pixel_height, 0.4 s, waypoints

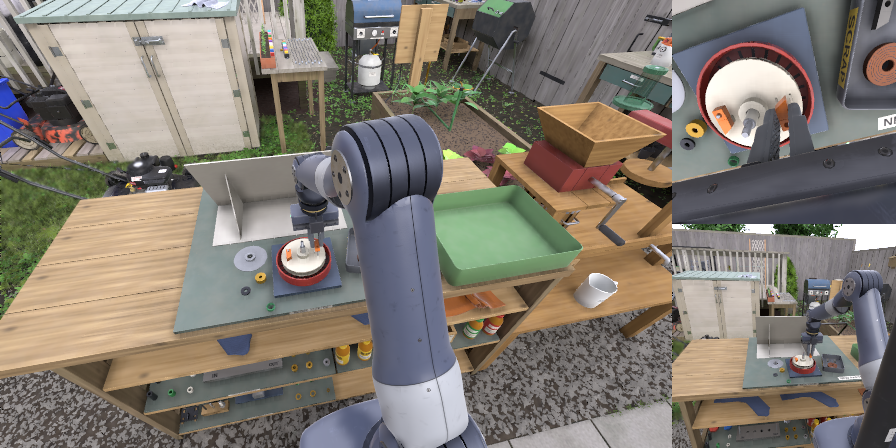R -51 579 527, 0 100 0, 98 0 19, 12. Base. Camera 690, 0 70 72, 100 0 0

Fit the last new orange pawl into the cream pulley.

R316244095500501501488 B500500500
